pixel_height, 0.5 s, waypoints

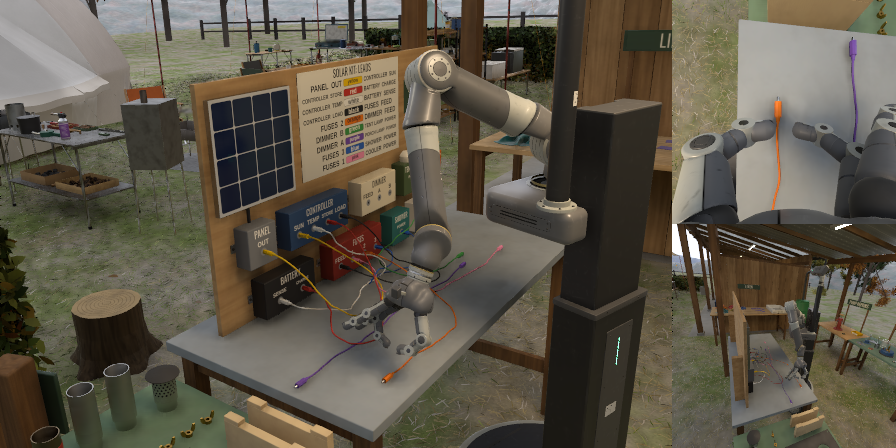R 102 781 1305, -38 87 -30, -76 -11 64, 20, tips 0 -23 158, 30 122 159, 0 21 160, -30 125 157. Base. Camera 851, -1 33 94, 100 4 0

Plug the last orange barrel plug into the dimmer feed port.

R392359043504497495501t500500500i500504497m500500500r500500500 B500500500
